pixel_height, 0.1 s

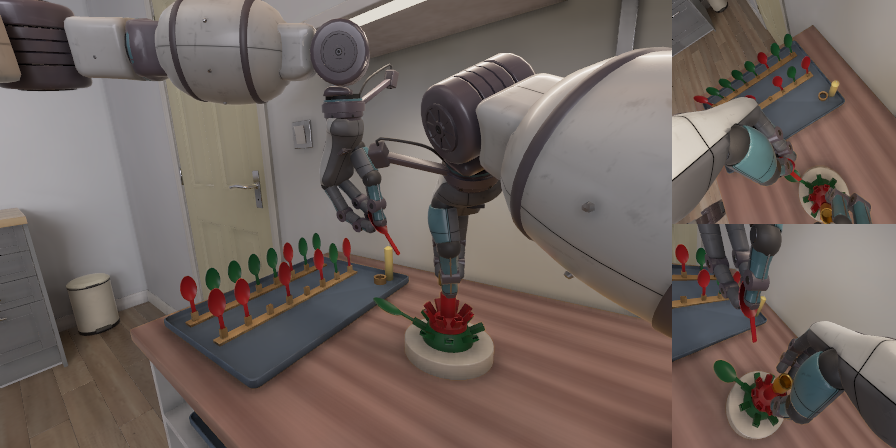R 155 194 453, -1 100 1, 32 -1 95, 39, tips 21 28 153, 34 87 154, 9 88 154. L 55 118 533, 43 86 -29, 61 -51 -61, 0, tips 21 -50 153, 34 -61 155, 9 -65 154. Base. Camera 323, -2 23 97, 100 7 0

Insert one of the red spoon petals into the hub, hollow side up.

R448274130500500500498t500502500i500499500m500498500 L373218205500500500501t502482493i497510496m499507497
